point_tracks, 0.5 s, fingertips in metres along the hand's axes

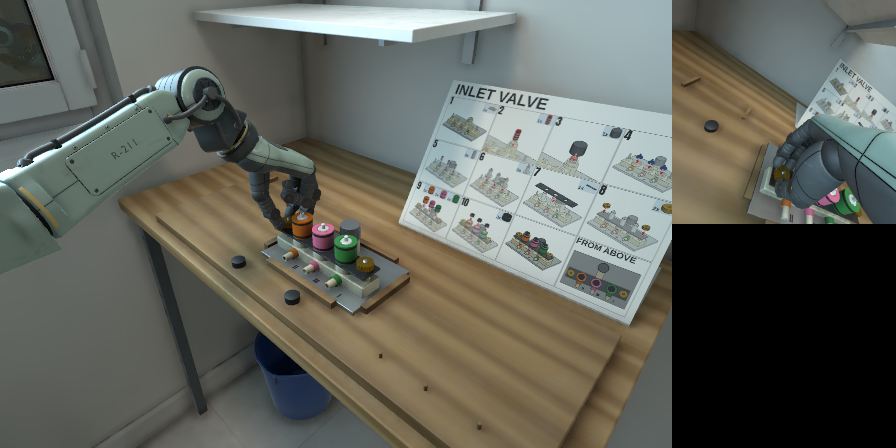R -88 -14 724, 4 85 53, 82 -33 46, 15, tips 13 40 148, 32 70 149, 8 77 151, -14 52 67. Base. Camera 448, -2 -86 -52
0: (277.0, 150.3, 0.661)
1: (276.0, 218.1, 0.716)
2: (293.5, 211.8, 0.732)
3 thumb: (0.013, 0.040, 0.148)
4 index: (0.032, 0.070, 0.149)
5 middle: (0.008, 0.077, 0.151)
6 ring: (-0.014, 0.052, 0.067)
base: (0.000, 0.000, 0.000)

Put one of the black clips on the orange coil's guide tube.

0: (278.2, 150.1, 0.659)
1: (274.2, 219.1, 0.712)
2: (297.4, 211.0, 0.732)
3 thumb: (0.015, 0.033, 0.148)
4 index: (0.032, 0.078, 0.149)
5 middle: (0.008, 0.084, 0.151)
6 ring: (-0.014, 0.051, 0.068)
